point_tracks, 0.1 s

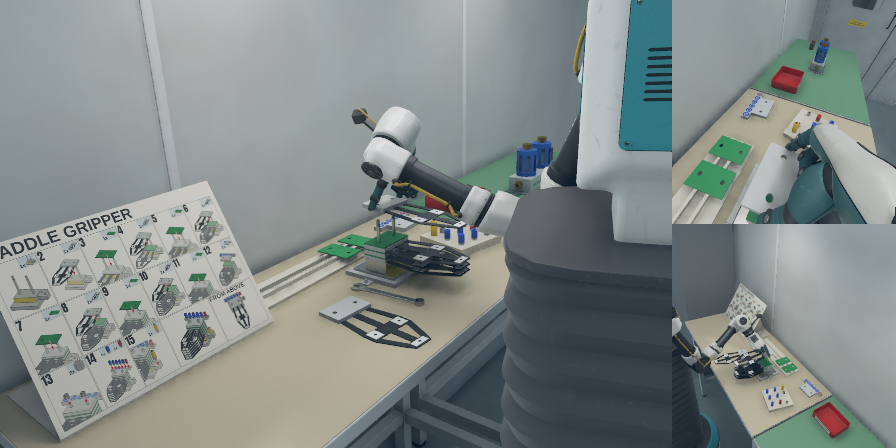R 110 -52 1276, -31 78 54, 65 -24 72, 58, tips 16 -1 125, 15 98 126, 7 45 63, -10 43 56, -22 41 51. Base. Camera 1394, -7 -94 -33
0: (406.6, 151.8, 1.211)
1: (375.1, 203.0, 1.248)
2: (396.2, 195.3, 1.304)
3: (0.016, -0.001, 0.125)
4: (0.015, 0.098, 0.126)
5: (0.007, 0.045, 0.063)
6: (-0.010, 0.043, 0.056)
7: (-0.022, 0.041, 0.051)
base: (0.000, 0.000, 0.000)

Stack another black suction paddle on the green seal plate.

0: (408.0, 158.3, 1.216)
1: (378.5, 208.2, 1.258)
2: (395.6, 201.8, 1.303)
3: (0.017, 0.030, 0.125)
4: (0.016, 0.069, 0.128)
7: (-0.021, 0.041, 0.052)
